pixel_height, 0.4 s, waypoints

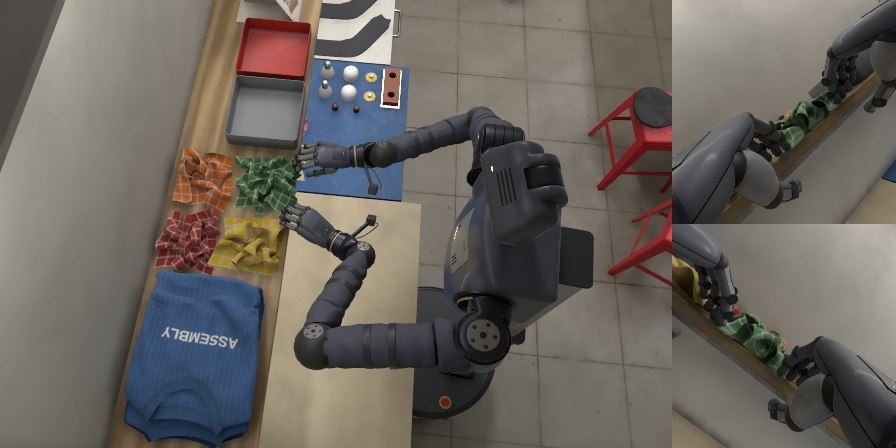R -68 1380 748, -72 69 -1, -69 -72 -7, 33, tips 15 26 124, 21 73 125, 4 74 125, -13 71 122, -28 73 109. L -89 1381 608, -61 70 37, 56 72 -41, 39, tips 15 -21 125, 21 -75 126, 4 -75 125, -12 -73 122, -27 -75 109. Base. Camera 1784, 1 92 39, 100 -1 0

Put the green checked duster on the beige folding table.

R304171404500501504502t500496501i500498500m500498500r500501500l500501500 L295217403502500504487t500489497i500507498m500503499r500505500l500505500 B500500500
